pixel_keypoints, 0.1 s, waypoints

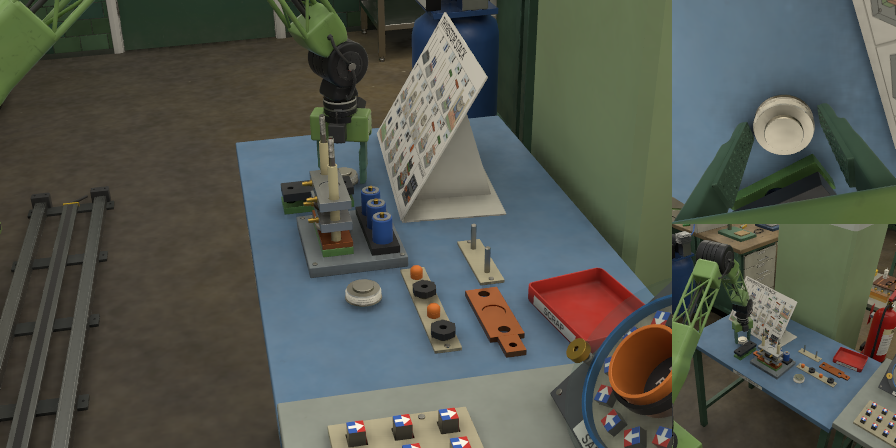R 15 -90 1859, 5 89 46, 98 5 -19, 68. Base. Camera 793, -5 -89 -46

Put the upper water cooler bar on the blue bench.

R501299471482385473526388472 B500499500
